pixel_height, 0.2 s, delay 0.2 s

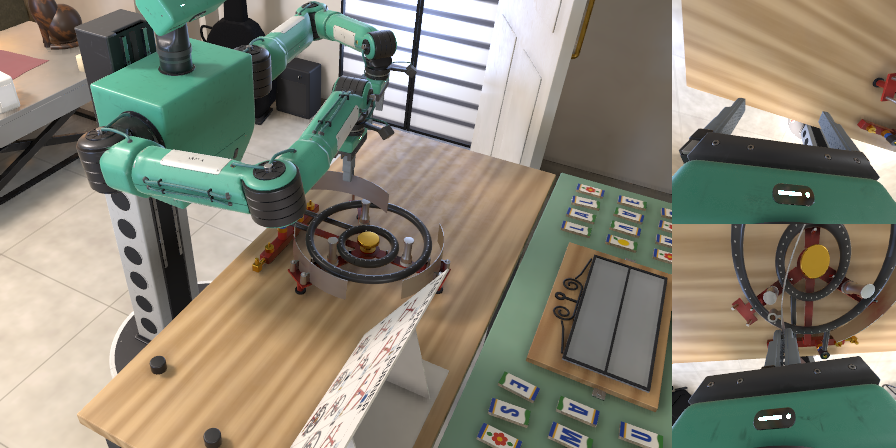R 54 813 1219, 0 100 -2, -36 -2 -93, 3. L 132 834 1556, 0 100 0, -31 0 -95, 110. Base. Camera 1006, 2 62 78, 100 -3 0

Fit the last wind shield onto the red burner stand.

R361166176499466500497 B500500500
